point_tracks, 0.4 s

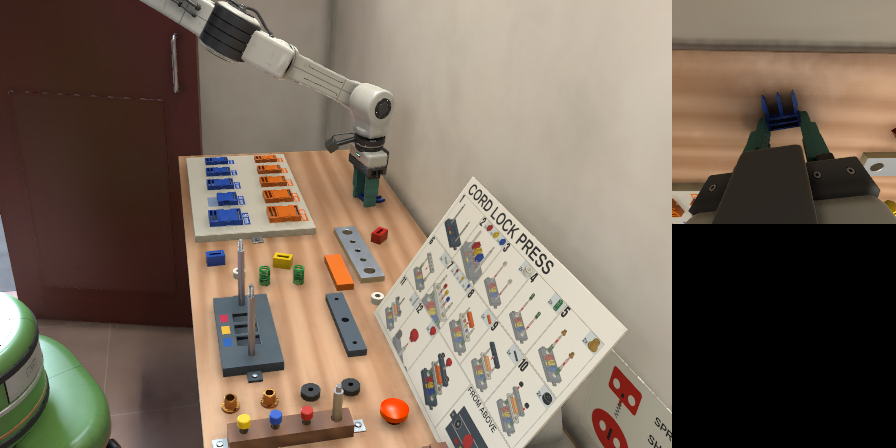R 66 -64 1540, -6 88 47, 42 45 -79, 44. Base. Camera 681, 6 -88 -47
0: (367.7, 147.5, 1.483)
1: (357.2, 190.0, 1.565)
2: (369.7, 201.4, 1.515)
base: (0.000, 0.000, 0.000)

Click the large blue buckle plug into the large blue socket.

0: (361.0, 128.3, 1.457)
1: (351.9, 173.4, 1.535)
2: (362.3, 182.7, 1.492)
